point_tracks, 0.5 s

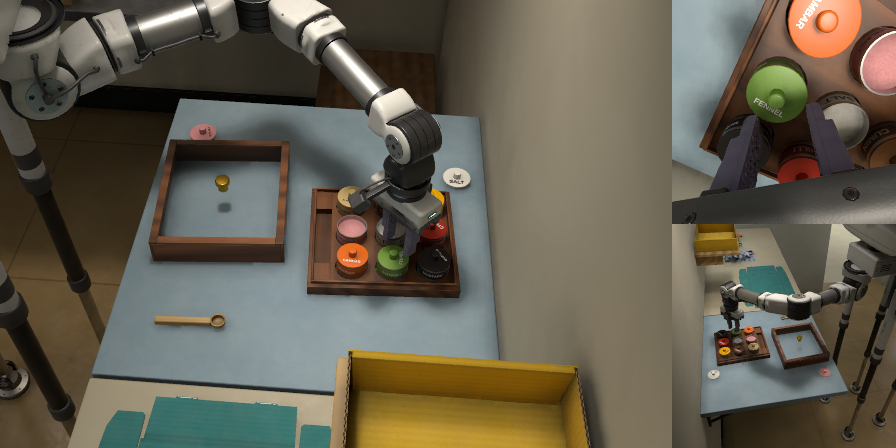R 104 26 1235, -2 67 75, -67 -57 49, 36. Base. Camera 1026, 2 -66 -75
0: (405.2, 187.7, 1.146)
1: (410.7, 249.1, 1.222)
2: (386.4, 229.2, 1.249)
base: (0.000, 0.000, 0.000)

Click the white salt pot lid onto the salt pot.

0: (438.4, 144.0, 1.209)
1: (440.2, 205.5, 1.284)
2: (418.9, 185.8, 1.313)
